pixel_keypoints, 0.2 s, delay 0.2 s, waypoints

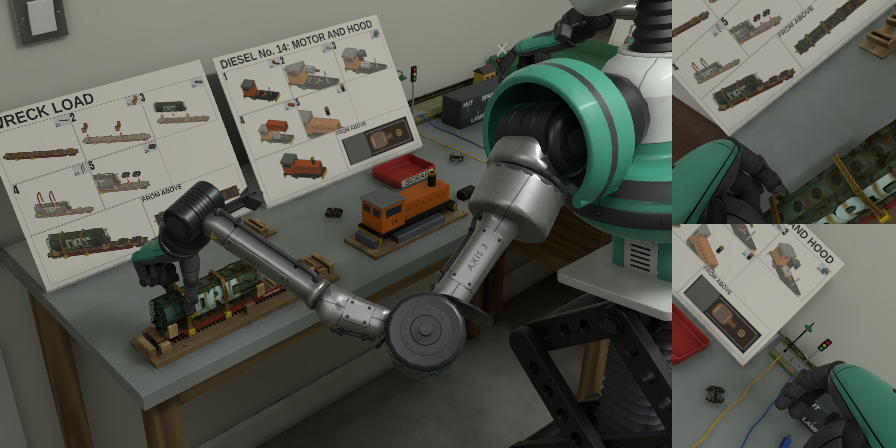R 374 -270 1711, -8 82 56, -79 -40 46, 60, tips 15 9 124, 24 84 126, 6 85 125, -10 40 66, -21 39 60. L -230 108 1260, 3 87 50, 64 37 -67, 24, tips 14 -19 124, 14 -72 125, 6 -45 63, -10 -43 56, -22 -42 51. Base. Camera 786, -2 -87 -50

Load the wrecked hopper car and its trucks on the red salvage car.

R697214500703309499665288501t500500500i500500500m500500500r500500500l501500499 L335506502350617505339604498t502479495i503520495m500500500r500500500l500500500
